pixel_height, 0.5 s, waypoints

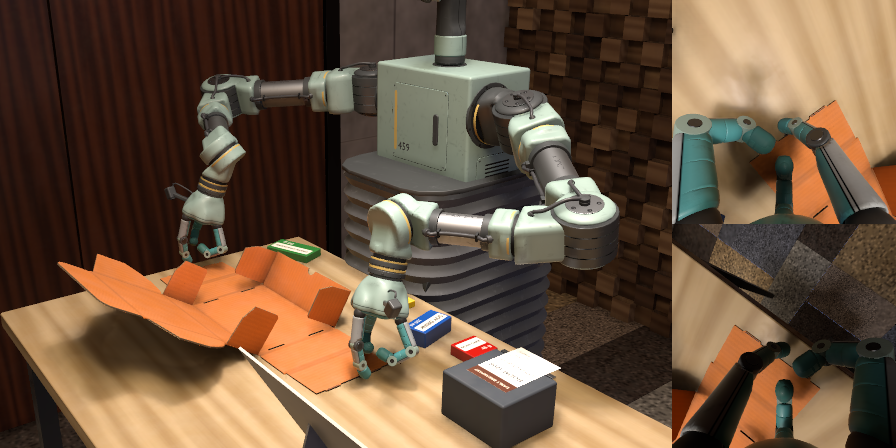R -321 633 1552, -34 93 -12, 72 34 61, 9, tips 0 0 147, 17 9 108, -16 10 108. L 42 634 1078, -21 93 -30, -77 -34 -54, 10, tips 0 0 146, 16 -9 108, -17 -9 108. Base. Camera 657, 0 34 94, 100 1 0

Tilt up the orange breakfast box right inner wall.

R188255027515501511501t500500500i500500500m500499501 L365367027485500488500t500501500m500500500 B500500500
